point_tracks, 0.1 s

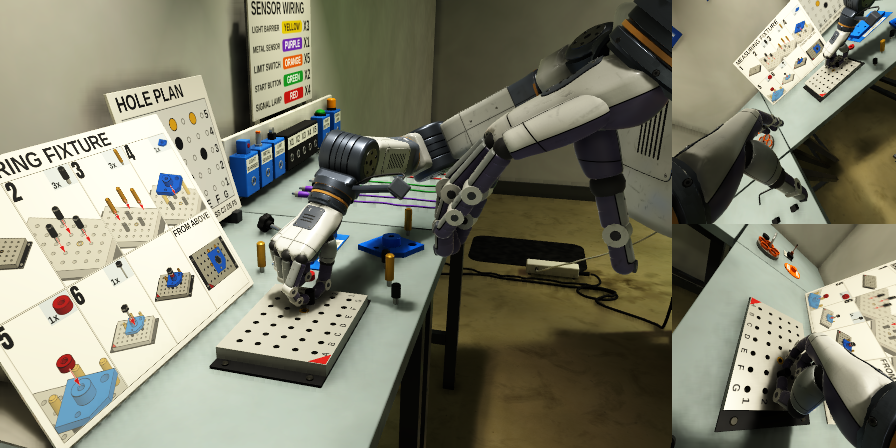R -41 112 877, -5 96 29, -60 21 -77, 4, tips 18 33 107, 18 58 108, 6 45 63, -10 43 56, -22 42 51. L 144 15 447, 0 94 33, 91 14 -40, 96, tips 15 12 123, 21 -106 124, 4 -106 125, -13 -107 122, -28 -104 102. Base. Camera 415, -1 -94 -33
0: (309.3, 220.9, 0.842)
1: (311.6, 299.2, 0.886)
2: (301.0, 304.2, 0.868)
3: (0.018, 0.033, 0.107)
4: (0.018, 0.058, 0.108)
5: (0.006, 0.045, 0.063)
6: (-0.010, 0.043, 0.056)
7: (-0.022, 0.042, 0.051)
10: (553.3, 73.8, 0.407)
11: (621.7, 256.1, 0.424)
12: (455.6, 231.7, 0.471)
13: (0.015, 0.012, 0.123)
14: (0.021, -0.106, 0.124)
15: (0.004, -0.106, 0.125)
16: (-0.013, -0.107, 0.122)
17: (-0.028, -0.104, 0.102)
base: (0.000, 0.000, 0.000)

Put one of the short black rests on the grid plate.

0: (309.1, 221.3, 0.842)
1: (313.1, 298.8, 0.889)
2: (299.2, 305.4, 0.865)
3: (0.018, 0.026, 0.107)
4: (0.018, 0.065, 0.107)
5: (0.006, 0.044, 0.065)
6: (-0.010, 0.043, 0.057)
10: (552.9, 73.9, 0.407)
11: (621.3, 256.2, 0.424)
12: (455.3, 231.8, 0.471)
